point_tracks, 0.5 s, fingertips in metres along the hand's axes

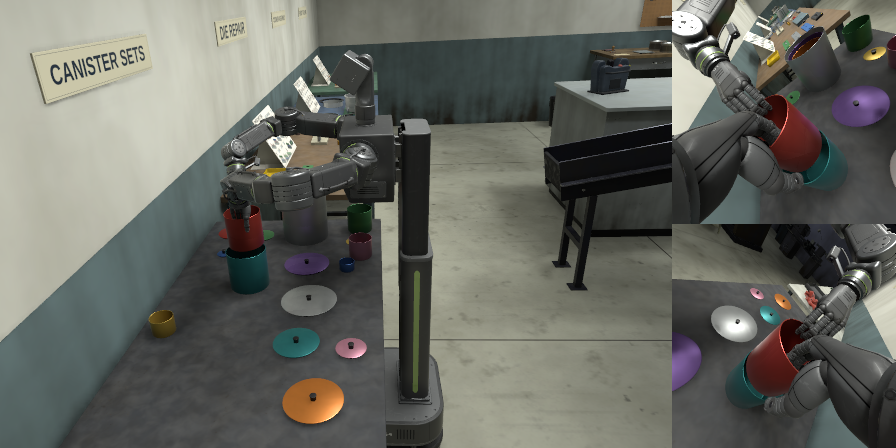R -315 -58 1737, 5 91 42, 21 40 -89, 41, tips 12 13 105, 17 67 105, 3 65 105, -11 65 102, -23 68 92. L -284 4 1598, 5 91 42, 19 41 -89, 40, tips 13 -13 104, 18 -67 105, 3 -65 105, -11 -66 102, -24 -68 92. Base. Camera 908, -5 -91 -41
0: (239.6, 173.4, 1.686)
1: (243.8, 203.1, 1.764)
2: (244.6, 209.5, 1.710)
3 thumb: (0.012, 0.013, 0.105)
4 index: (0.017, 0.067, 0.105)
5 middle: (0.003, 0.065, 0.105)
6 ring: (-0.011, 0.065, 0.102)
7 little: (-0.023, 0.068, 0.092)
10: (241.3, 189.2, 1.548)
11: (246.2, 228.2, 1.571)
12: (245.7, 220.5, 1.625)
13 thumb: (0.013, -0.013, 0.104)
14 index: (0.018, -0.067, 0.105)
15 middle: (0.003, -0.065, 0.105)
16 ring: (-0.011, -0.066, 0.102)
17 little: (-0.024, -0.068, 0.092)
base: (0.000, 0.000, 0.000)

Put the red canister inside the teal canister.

0: (239.6, 174.3, 1.685)
1: (244.1, 204.8, 1.755)
2: (244.3, 209.7, 1.714)
3 thumb: (0.012, 0.013, 0.104)
4 index: (0.018, 0.051, 0.102)
5 middle: (0.004, 0.063, 0.104)
6 ring: (-0.010, 0.063, 0.101)
7 little: (-0.025, 0.057, 0.092)
10: (240.7, 191.2, 1.537)
11: (245.8, 229.6, 1.566)
12: (245.5, 223.8, 1.607)
14 index: (0.017, -0.050, 0.102)
15 middle: (0.003, -0.062, 0.105)
16 ring: (-0.011, -0.062, 0.102)
17 little: (-0.025, -0.057, 0.092)
